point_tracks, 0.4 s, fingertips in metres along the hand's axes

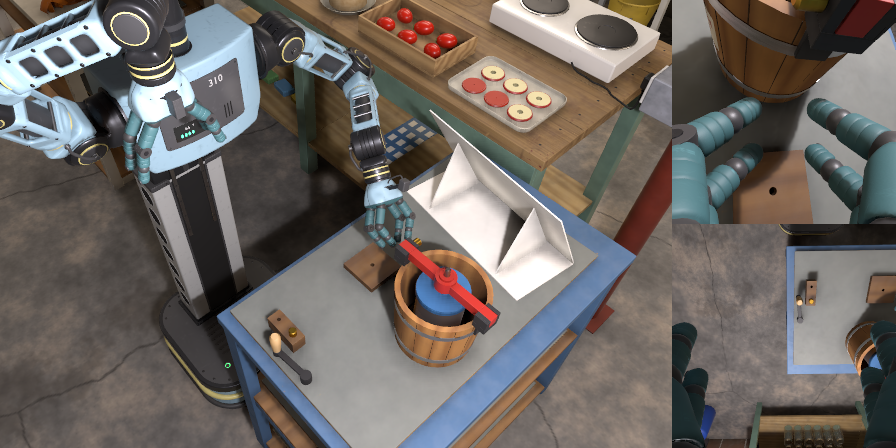R -239 -113 882, 1 64 77, 75 -51 42, 112, tips 19 -66 131, 19 66 131, -19 66 131, -19 -66 131. L 130 33 1323, 27 96 6, -79 26 -55, 29, tips 19 23 131, 19 -23 131, -19 -23 131, -19 23 131. Base. Camera 1199, 0 -64 -77
0: (155.6, 81.0, 0.790)
1: (135.5, 167.9, 0.855)
2: (211.9, 127.4, 0.910)
3 thumb: (0.019, -0.066, 0.131)
4 index: (0.019, 0.066, 0.131)
5 middle: (-0.019, 0.066, 0.131)
6 ring: (-0.019, -0.066, 0.131)
10: (379.2, 185.9, 1.315)
11: (385.1, 240.7, 1.309)
12: (401.3, 234.8, 1.336)
13 thumb: (0.019, 0.023, 0.131)
14 index: (0.019, -0.023, 0.131)
15 middle: (-0.019, -0.023, 0.131)
16 ring: (-0.019, 0.023, 0.131)
base: (0.000, 0.000, 0.000)

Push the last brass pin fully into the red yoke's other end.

0: (155.6, 81.1, 0.790)
1: (135.6, 168.0, 0.855)
2: (212.0, 127.5, 0.910)
10: (377.1, 200.5, 1.346)
11: (376.3, 253.6, 1.320)
12: (396.6, 250.8, 1.334)
14 index: (0.019, -0.022, 0.131)
16 ring: (-0.019, 0.024, 0.131)
